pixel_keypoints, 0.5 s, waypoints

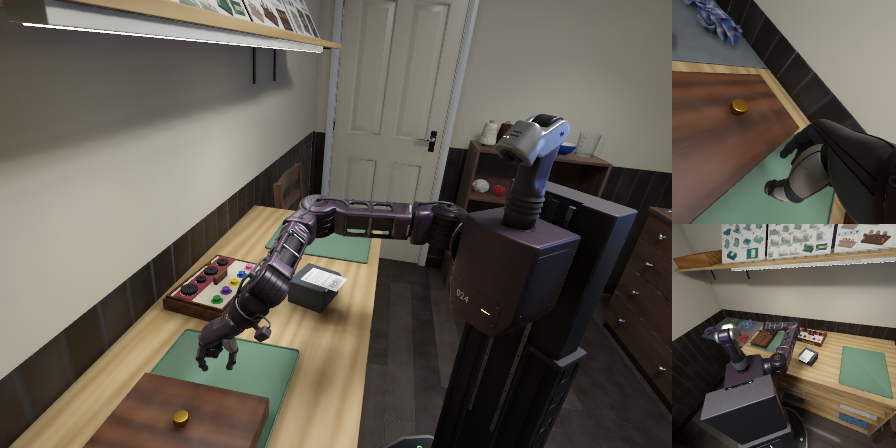R -235 281 757, -9 91 41, -99 -2 -16, 20, tips 12 17 105, 13 63 106, 5 36 66, -8 33 55, -18 33 50. Base. Camera 669, 8 -91 -41

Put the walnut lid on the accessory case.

R379636500408707507355710494t500472498i507526498m501553540r500500499l500500500 B500500500
